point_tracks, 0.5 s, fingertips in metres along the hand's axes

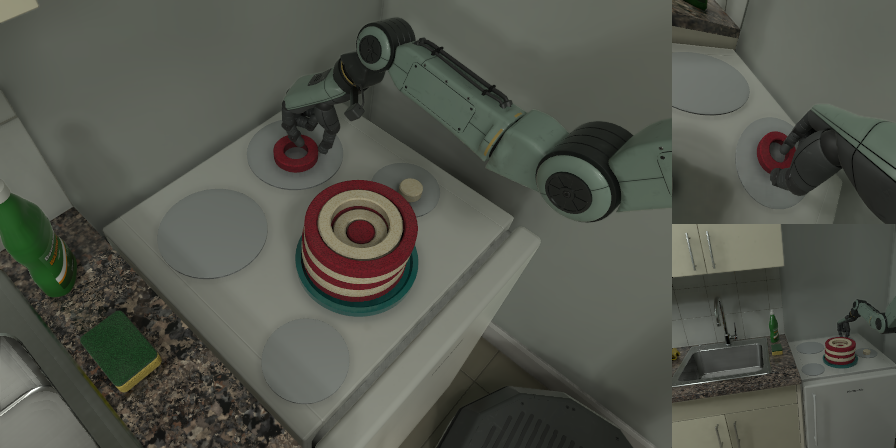R -47 -154 976, 0 60 80, -92 -31 23, 15, tips 19 32 149, 21 80 150, 8 52 90, -13 48 79. Base. Camera 1614, 3 -58 -81
0: (307.6, 90.2, 0.880)
1: (318.7, 143.9, 0.972)
2: (301.9, 138.9, 0.980)
3 thumb: (0.019, 0.032, 0.149)
4 index: (0.021, 0.080, 0.150)
5 middle: (0.008, 0.052, 0.090)
6 ring: (-0.013, 0.048, 0.079)
base: (0.000, 0.000, 0.000)

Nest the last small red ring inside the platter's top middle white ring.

0: (308.1, 99.4, 0.896)
1: (319.0, 151.2, 0.989)
2: (302.5, 146.3, 0.996)
3 thumb: (0.019, 0.033, 0.149)
4 index: (0.020, 0.080, 0.150)
